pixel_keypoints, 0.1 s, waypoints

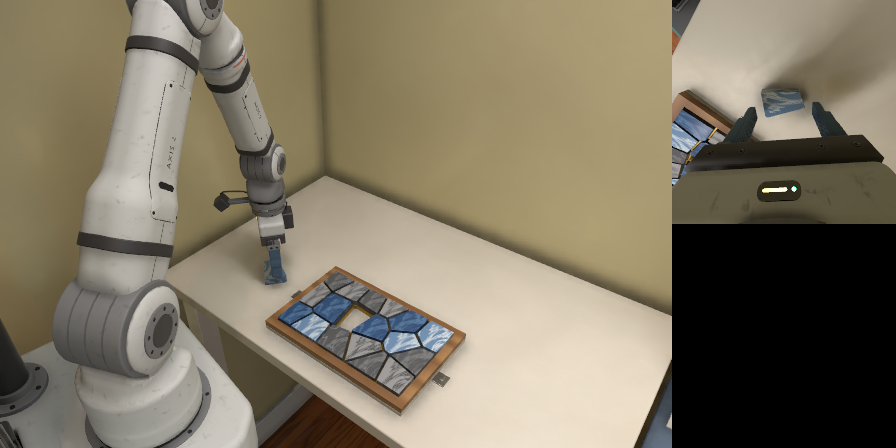R -127 69 1105, 3 82 57, -20 -56 81, 80. Camera 729, -3 -82 -57

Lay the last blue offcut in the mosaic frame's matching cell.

R433484507441578507436535507
